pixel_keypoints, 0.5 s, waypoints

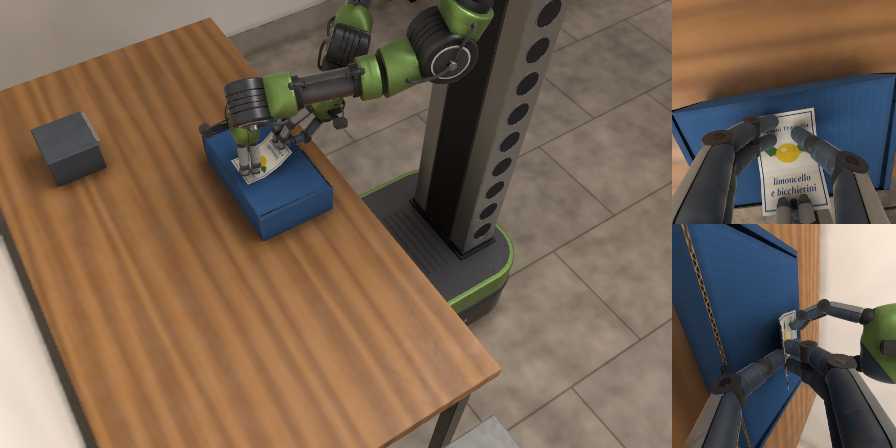R -109 -169 1368, -73 68 13, -43 -30 -85, 0, tips 0 -6 144, 12 7 146, -12 7 146. L -182 -125 1355, -5 61 79, -29 -77 58, 13, tips 0 16 146, 12 -14 146, -12 -14 147. Base. Camera 1099, 1 -60 -80

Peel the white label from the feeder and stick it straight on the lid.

R488316500449379500444373500t500507497i500494497m500494497 L408349507409402508413422505t500500499i500500500m500500500 B500500500
